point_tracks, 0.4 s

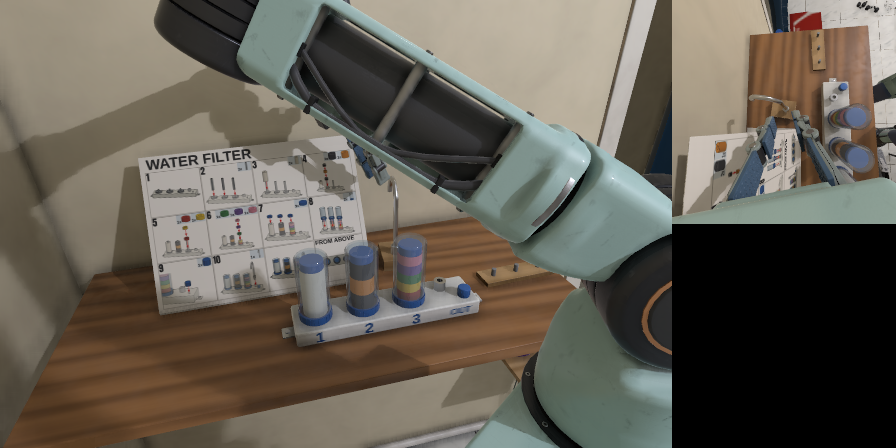R 72 -102 785, 43 69 58, 44 40 -80, 30. Base. Camera 1367, -5 -88 -47
0: (347.1, 114.7, 0.715)
1: (366.6, 164.9, 0.805)
2: (380.2, 172.6, 0.765)
base: (0.000, 0.000, 0.000)

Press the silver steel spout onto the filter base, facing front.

0: (357.9, 134.4, 0.741)
1: (375.4, 180.8, 0.831)
2: (389.1, 189.2, 0.791)
